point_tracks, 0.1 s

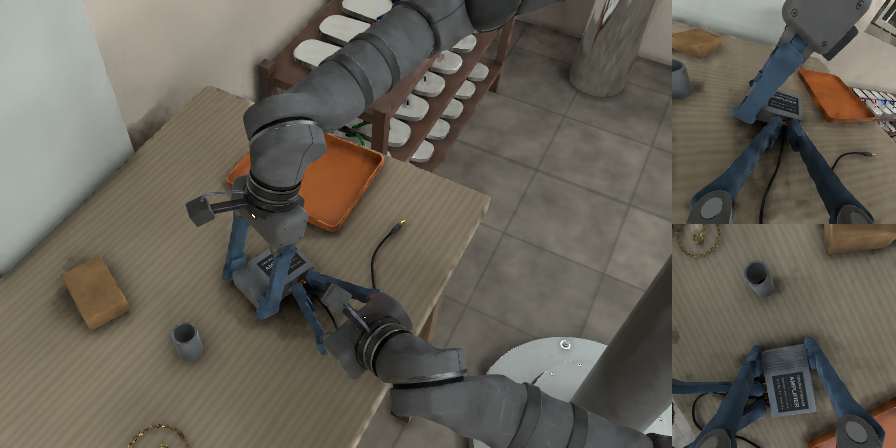R -115 86 879, -23 75 62, -64 -60 48, 64. L -36 88 877, -53 -31 79, 75 -61 26, 9. Camera 764, 0 -62 -78
0: (264.7, 219.6, 0.804)
1: (268.3, 306.7, 0.858)
2: (232.6, 266.6, 0.899)
10: (358.4, 326.7, 0.782)
11: (316.9, 281.3, 0.881)
12: (300.6, 295.0, 0.873)

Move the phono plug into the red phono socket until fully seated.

0: (264.6, 219.1, 0.805)
1: (266.4, 303.6, 0.861)
2: (234.6, 268.8, 0.897)
10: (357.4, 327.6, 0.782)
11: (313.6, 284.4, 0.879)
12: (302.4, 293.8, 0.874)
